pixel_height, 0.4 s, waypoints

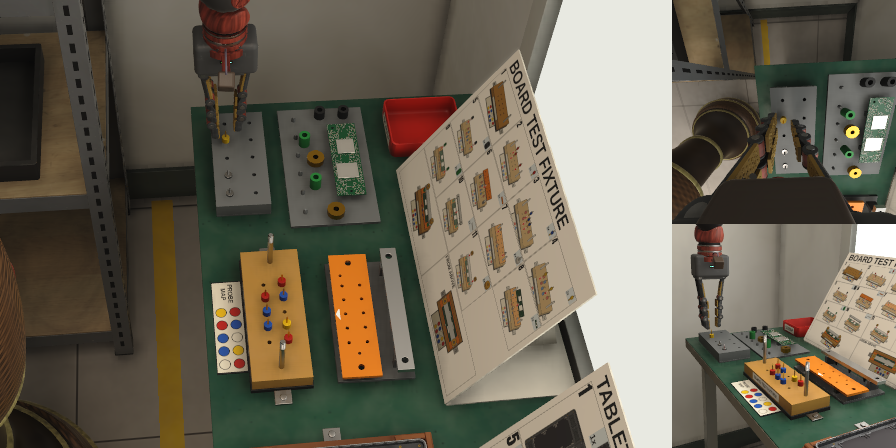R -84 1310 1173, 0 100 -1, 99 0 12, 22. Camera 1386, 5 80 60, 100 -7 0

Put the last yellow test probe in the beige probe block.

R226130051
